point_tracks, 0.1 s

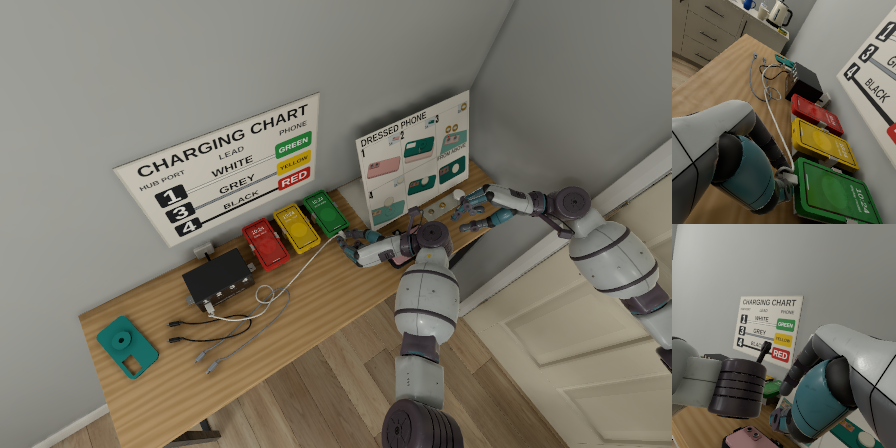R 330 -8 917, -74 48 46, -65 -67 -35, 9, tips 22 37 154, 23 79 155, 8 54 92. L 28 38 1005, -64 -32 70, 67 -68 30, 0, tips 18 -45 152, 24 -72 155, 9 -56 79. Base. Camera 926, 9 -50 -86
0: (505.2, 196.3, 0.861)
1: (463.7, 223.7, 0.922)
2: (458.0, 216.3, 0.912)
3: (0.022, 0.037, 0.154)
4: (0.023, 0.079, 0.155)
5: (0.008, 0.054, 0.092)
10: (374.5, 252.0, 0.921)
11: (346.9, 233.8, 1.008)
12: (342.3, 238.6, 1.002)
13: (0.018, -0.045, 0.152)
14: (0.024, -0.072, 0.155)
15: (0.009, -0.056, 0.079)
base: (0.000, 0.000, 0.000)

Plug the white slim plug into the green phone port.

0: (504.7, 196.1, 0.863)
1: (463.3, 223.5, 0.923)
2: (457.6, 216.2, 0.913)
3: (0.022, 0.038, 0.153)
4: (0.023, 0.078, 0.155)
5: (0.008, 0.054, 0.093)
10: (374.0, 251.9, 0.923)
11: (346.6, 233.6, 1.010)
12: (341.9, 238.4, 1.004)
13: (0.023, -0.059, 0.148)
14: (0.027, -0.055, 0.149)
